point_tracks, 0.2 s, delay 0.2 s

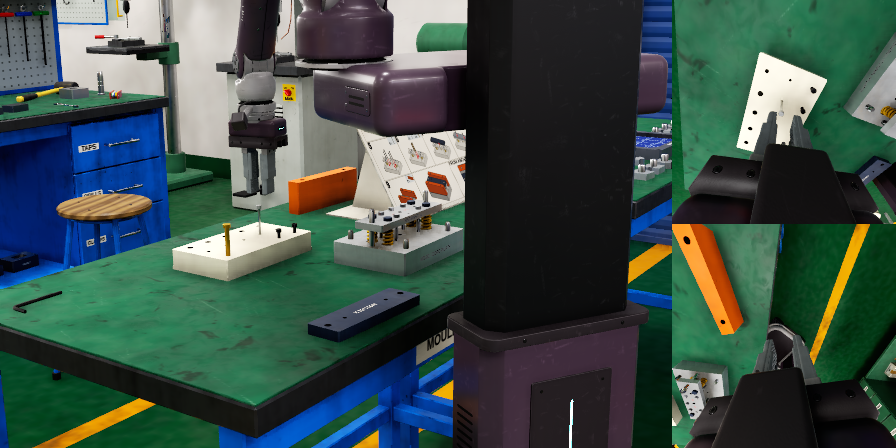R 496 -152 1814, 1 97 25, 96 5 -26, 26. L -137 -68 1747, 3 97 25, 90 9 -43, 22. Base. Camera 487, -2 -97 -25
0: (602.5, 77.7, 1.784)
1: (586.4, 141.6, 1.820)
2: (611.6, 142.4, 1.808)
10: (256.2, 119.2, 1.717)
11: (269.4, 186.0, 1.738)
12: (249.5, 184.4, 1.756)
base: (0.000, 0.000, 0.000)

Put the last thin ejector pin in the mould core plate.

0: (602.9, 77.8, 1.784)
1: (586.8, 141.7, 1.820)
2: (612.0, 142.5, 1.808)
10: (254.4, 119.3, 1.717)
11: (267.1, 186.2, 1.738)
12: (247.2, 184.4, 1.756)
